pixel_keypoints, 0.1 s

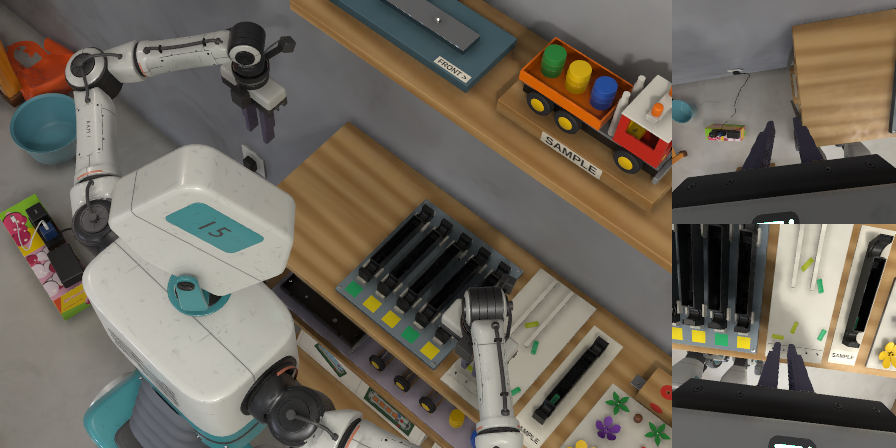R 246 254 1780, 5 48 88, 73 58 -36, 14. L -150 -187 1966, 3 51 86, 74 57 -36, 35. Base. Camera 1734, -2 -50 -86

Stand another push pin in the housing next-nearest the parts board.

R638684511625712510640730510 L418303500434369500414347500 B500500500
